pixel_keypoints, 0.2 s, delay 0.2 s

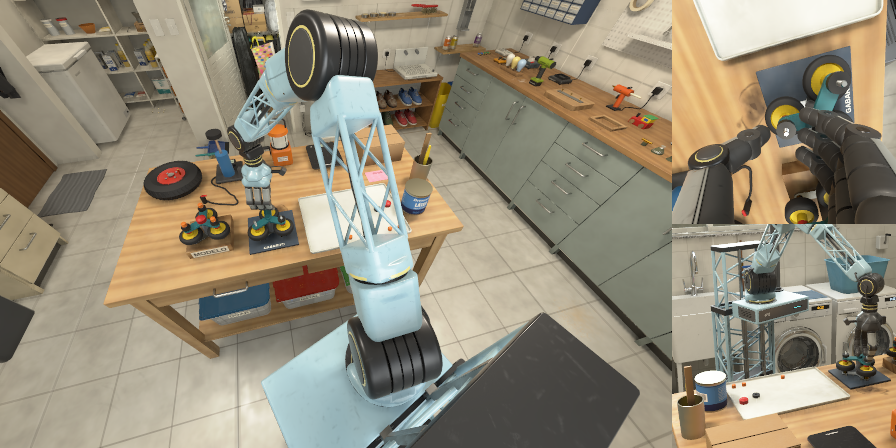R -274 -94 1002, 0 65 76, -5 76 -65, 36, tips 0 -31 176, 30 28 178, 0 29 178, -30 28 178. Camera 1710, 0 -65 -76

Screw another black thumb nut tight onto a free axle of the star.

R423429509425458508432473508t500499500i500500500m500500500r500500500
